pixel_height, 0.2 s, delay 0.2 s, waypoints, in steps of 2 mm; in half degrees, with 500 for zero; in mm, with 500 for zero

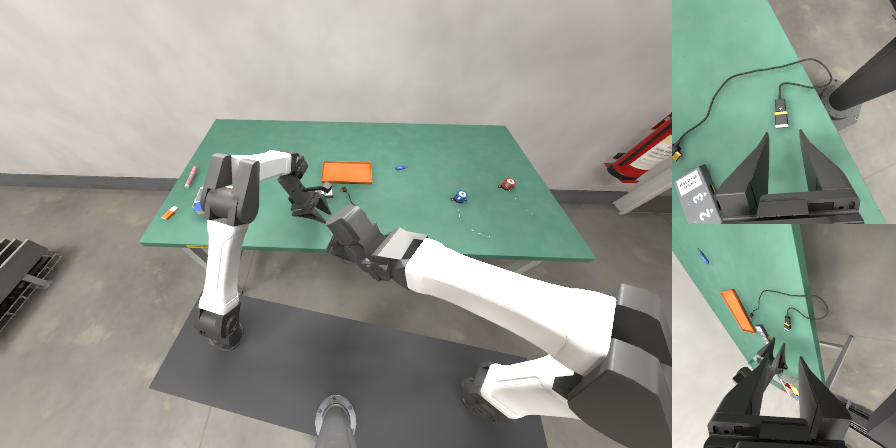R 66 510 298, -19 71 68, -41 57 -71, 40. L -34 628 468, 47 86 -21, -37 -3 -93, 40. Camera 1495, 0 82 57, 100 0 0

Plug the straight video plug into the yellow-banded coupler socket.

R360241493500500499500 L318201474500501500500
